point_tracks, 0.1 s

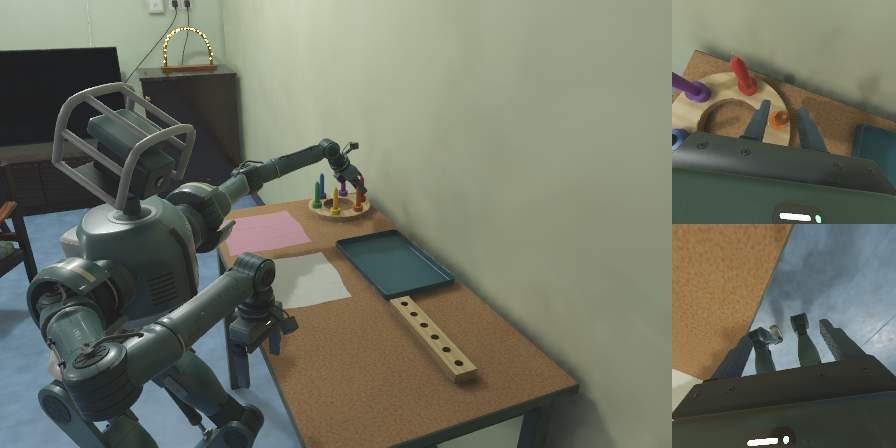R -147 272 1026, -1 90 43, -44 38 -81, 94. L 86 -129 1898, 53 58 61, 49 38 -78, 38. Base. Camera 1613, 1 -90 -43
0: (255.7, 312.2, 0.974)
1: (274.9, 346.6, 1.072)
2: (241.8, 381.8, 0.980)
10: (341.7, 165.3, 1.824)
11: (363.4, 189.7, 1.875)
12: (354.9, 184.4, 1.920)
base: (0.000, 0.000, 0.000)

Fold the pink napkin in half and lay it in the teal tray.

0: (262.6, 300.3, 1.028)
1: (280.0, 340.8, 1.106)
2: (250.3, 358.7, 1.054)
10: (340.7, 155.6, 1.798)
11: (362.0, 181.0, 1.849)
12: (355.1, 176.0, 1.891)
